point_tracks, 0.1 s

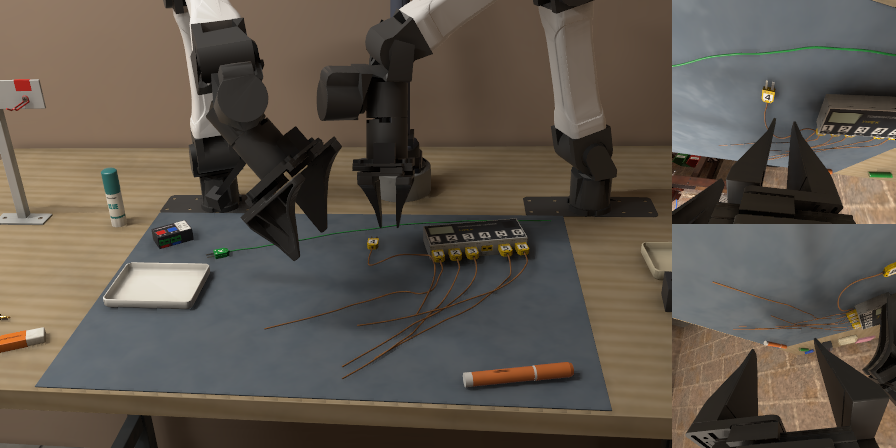R -39 17 1024, 66 75 7, 42 -44 79, 75. L 77 -6 1168, 1 99 11, 99 1 -14, 22. Camera 585, -6 -89 -46
0: (241.9, 165.2, 1.016)
1: (287.1, 254.1, 0.987)
2: (320.9, 220.1, 1.062)
10: (388.3, 135.6, 1.155)
11: (402.8, 218.9, 1.165)
12: (374.0, 218.7, 1.171)

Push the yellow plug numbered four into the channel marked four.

0: (241.6, 165.3, 1.016)
1: (286.8, 254.2, 0.987)
2: (320.6, 220.2, 1.062)
10: (376.7, 141.8, 1.168)
11: (391.7, 224.1, 1.178)
12: (363.4, 224.0, 1.185)
